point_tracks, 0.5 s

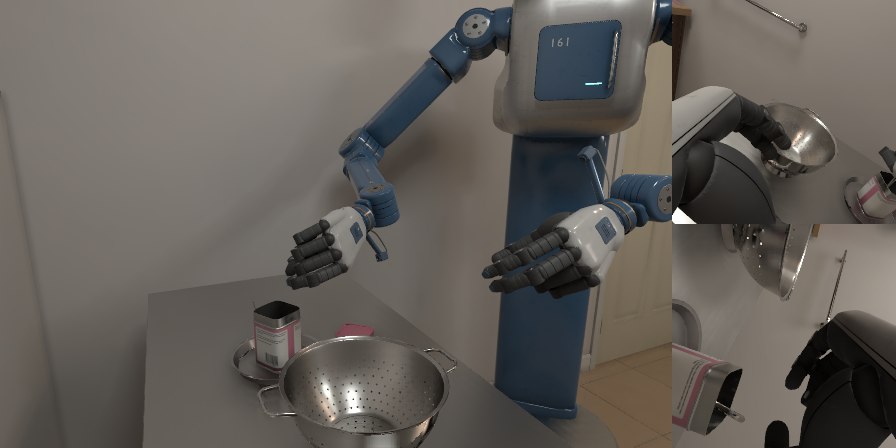R -100 105 846, -91 42 -2, 13 21 -97, 23, tips 24 35 155, 24 98 156, 9 61 105, -14 57 94, -30 55 84. L 280 72 736, -77 45 44, 39 -20 90, 98, tips 21 -7 177, 34 -126 178, 9 -126 178, -14 -57 94, -30 -55 85. Camera 1324, -1 -97 -22
0: (339.6, 250.9, 0.849)
1: (283.9, 273.0, 0.867)
2: (284.2, 280.4, 0.825)
3: (0.024, 0.035, 0.155)
4: (0.024, 0.098, 0.156)
5: (0.009, 0.061, 0.105)
6: (-0.014, 0.057, 0.094)
7: (-0.030, 0.055, 0.084)
10: (570.8, 234.1, 0.683)
11: (501.0, 255.9, 0.789)
12: (497.5, 276.0, 0.683)
13: (0.021, -0.007, 0.177)
14: (0.034, -0.126, 0.178)
15: (0.009, -0.126, 0.178)
16: (-0.014, -0.057, 0.094)
17: (-0.030, -0.055, 0.085)

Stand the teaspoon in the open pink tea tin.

0: (369.5, 233.1, 0.847)
1: (313.0, 255.2, 0.867)
2: (314.7, 262.2, 0.822)
3: (0.023, 0.034, 0.155)
4: (0.023, 0.100, 0.156)
5: (0.009, 0.062, 0.105)
6: (-0.014, 0.058, 0.093)
7: (-0.030, 0.056, 0.084)
10: (571.1, 234.2, 0.683)
11: (501.1, 255.8, 0.789)
12: (497.8, 276.0, 0.683)
17: (-0.030, -0.056, 0.084)
